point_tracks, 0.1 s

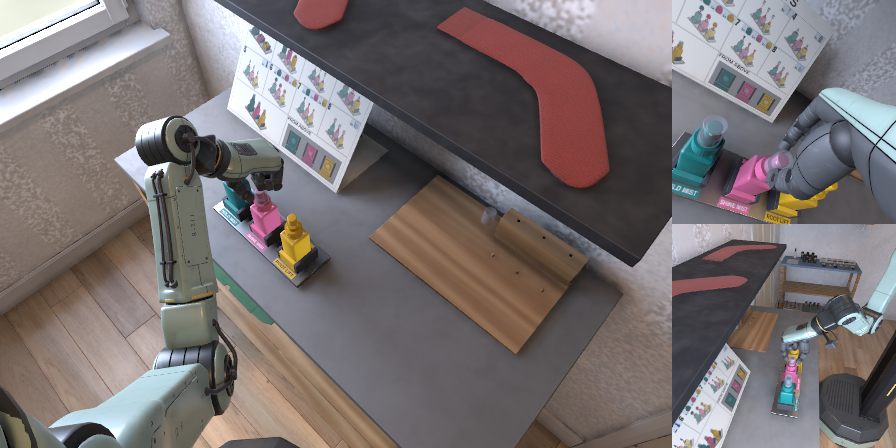R -151 -69 917, 3 55 84, 80 -51 31, 15, tips 19 32 149, 21 78 151, 8 54 76, -13 52 68. Base. Camera 888, -1 -55 -83
0: (247.2, 146.8, 0.817)
1: (251.0, 192.6, 0.912)
2: (266.1, 184.0, 0.922)
3: (0.019, 0.032, 0.149)
4: (0.021, 0.078, 0.151)
5: (0.008, 0.054, 0.076)
6: (-0.013, 0.052, 0.068)
base: (0.000, 0.000, 0.000)

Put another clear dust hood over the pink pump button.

0: (246.9, 146.1, 0.815)
1: (249.2, 192.9, 0.909)
2: (267.5, 182.4, 0.922)
3: (0.019, 0.026, 0.149)
4: (0.020, 0.086, 0.150)
5: (0.008, 0.052, 0.079)
6: (-0.013, 0.050, 0.071)
